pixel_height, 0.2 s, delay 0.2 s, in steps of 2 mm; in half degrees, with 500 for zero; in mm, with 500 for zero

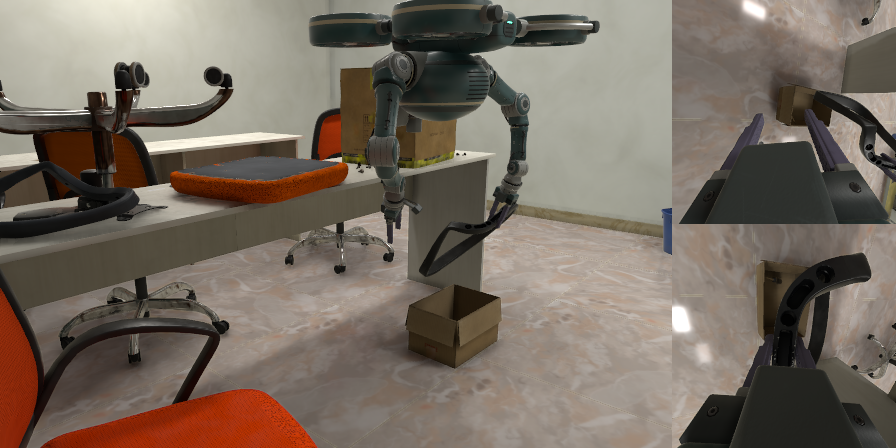R 592 511 1948, -25 94 22, -65 -34 69, 29. L 191 487 1738, 6 85 53, 45 -50 74, 60. Camera 1075, 0 25 97, 100 1 0

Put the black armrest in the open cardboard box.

R492232262502500501472 L393244273500500500500
